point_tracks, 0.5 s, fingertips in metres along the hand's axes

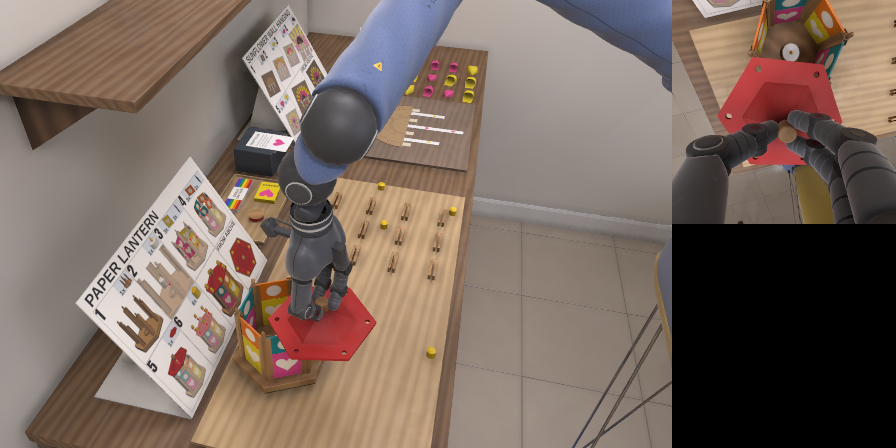R -25 127 945, 5 72 70, 50 -62 61, 7, tips 0 -16 176, 15 14 178, -15 13 178. Base. Camera 1742, 1 -77 -64
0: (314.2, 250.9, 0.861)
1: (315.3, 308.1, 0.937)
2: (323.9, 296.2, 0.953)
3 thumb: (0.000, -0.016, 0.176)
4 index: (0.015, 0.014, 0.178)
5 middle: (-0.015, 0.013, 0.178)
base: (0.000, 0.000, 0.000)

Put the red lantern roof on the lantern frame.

0: (268.4, 222.8, 0.917)
1: (273.5, 276.8, 0.996)
2: (277.5, 268.1, 1.009)
3 thumb: (0.000, 0.007, 0.165)
4 index: (0.015, -0.004, 0.170)
5 middle: (-0.015, -0.004, 0.170)
